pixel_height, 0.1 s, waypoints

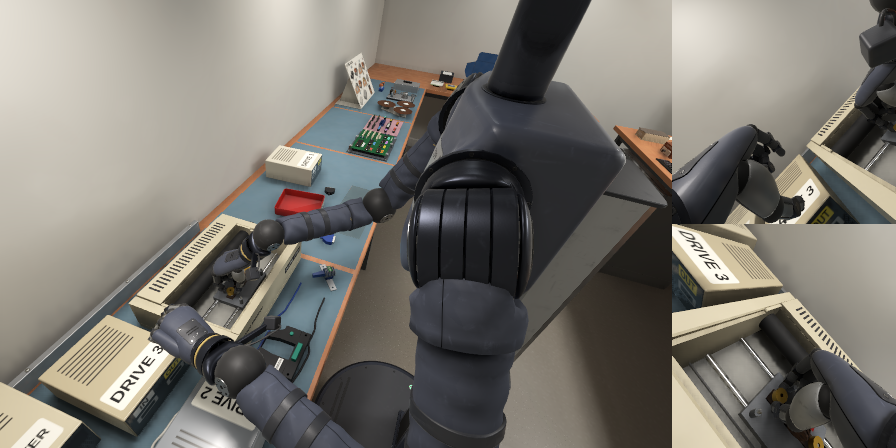R -215 699 539, 0 100 0, -100 0 1, 5, tips 15 33 125, 15 63 125, 7 44 66, -9 40 58, -21 40 53. L -255 584 339, -51 82 25, 64 56 -52, 40, tips 15 -9 124, 15 -84 126, 6 -44 74, -10 -40 66, -22 -39 60. Base. Camera 764, 6 63 77, 100 -10 0

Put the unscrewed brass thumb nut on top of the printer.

R230289065500500500495t501514495i502486496m500500498r499501499l501499501 L176332180499501500501t500501500i500499500m500500500r500500500l500500500 B500500499
